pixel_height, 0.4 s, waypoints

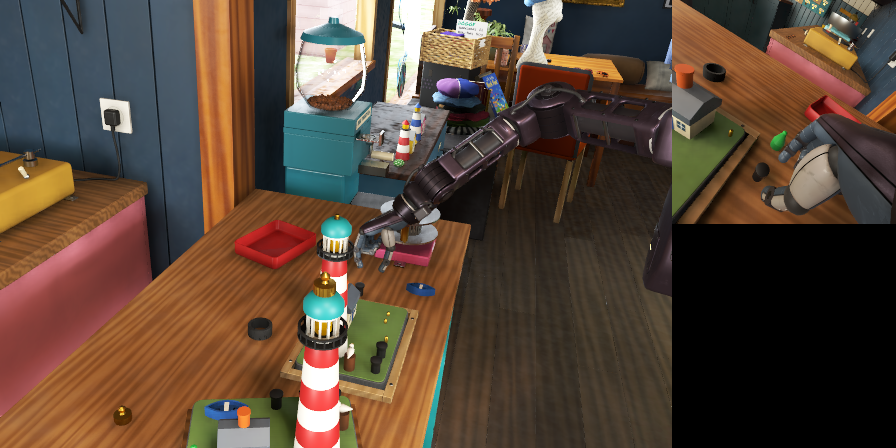R 99 587 1030, -7 97 -23, -96 -1 28, 18, tips 13 18 105, 13 61 106, 6 37 62, -9 34 55, -18 33 50. Base. Camera 652, 2 44 90, 100 -5 0

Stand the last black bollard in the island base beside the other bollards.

R361279032500500500501t500500500i500500500m500500500l500500500 B500500500
